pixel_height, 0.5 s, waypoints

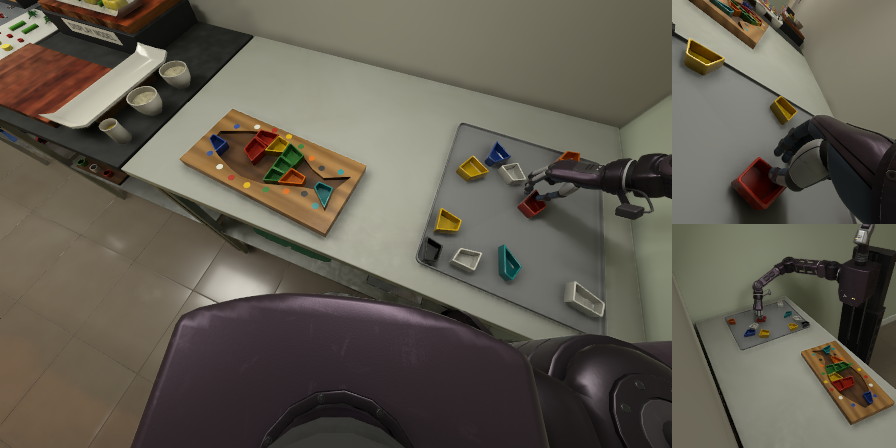R 475 457 287, -3 100 4, -64 -5 77, 14, tips 13 26 105, 20 52 105, 5 53 105, -8 33 55, -18 33 50. Base. Camera 508, 0 91 41, 100 0 0

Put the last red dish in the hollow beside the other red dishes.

R527197027500499500491t500505500i500496500m500495500r500500500l499500500 B500500500
